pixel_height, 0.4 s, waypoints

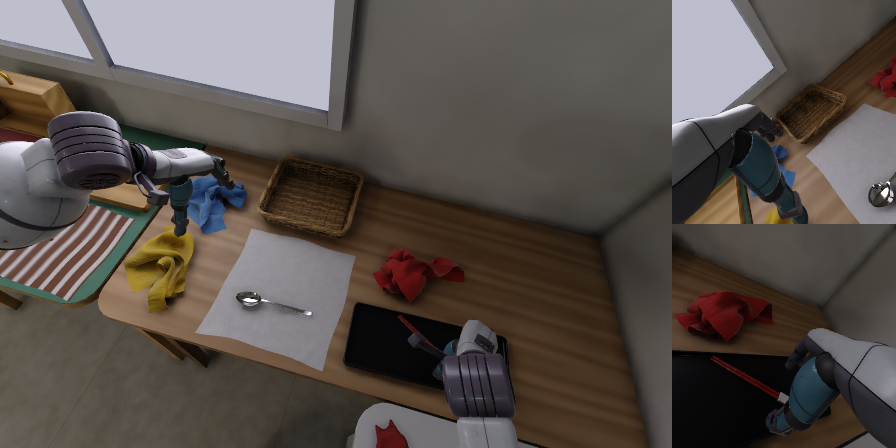R 301 718 177, -1 100 -1, 72 1 69, 54, tips 21 8 153, 21 111 155, 8 54 93. L -237 551 428, 0 100 0, -46 0 -89, 119, tips 22 14 152, 30 -130 154, 6 -130 154. Base. Camera 777, 6 81 58, 100 -7 0

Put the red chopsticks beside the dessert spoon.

R451355055500500500477t502515481i503483482m500500500
